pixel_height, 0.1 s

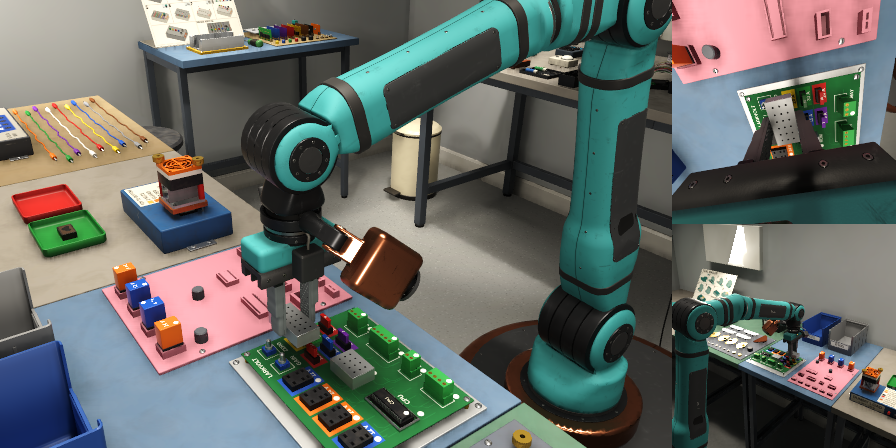R -52 450 638, -1 100 1, 80 1 59, 32. Camera 512, 0 45 89, 100 0 0

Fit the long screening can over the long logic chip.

R341344062499501499470
